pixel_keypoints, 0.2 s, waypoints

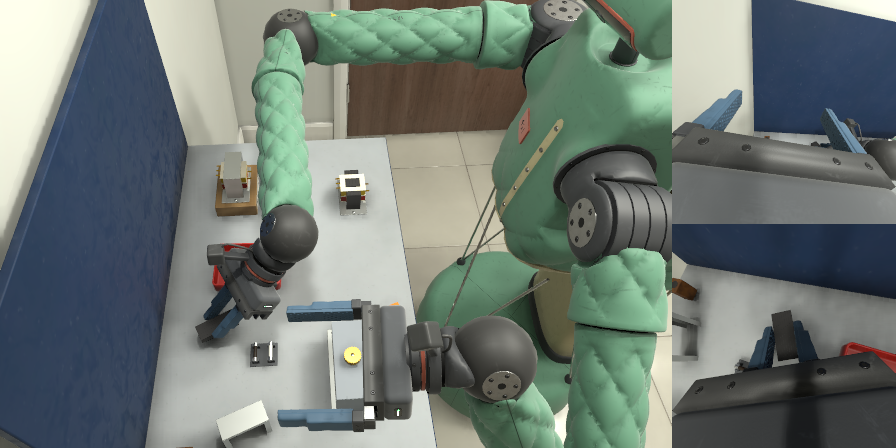R -197 162 896, -61 71 36, -50 -69 52, 27. L -44 148 578, -100 4 6, 1 -75 67, 110. Camera 852, 0 -60 -80

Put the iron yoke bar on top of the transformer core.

R433531513401623512390600503 L570701499461627499454794499
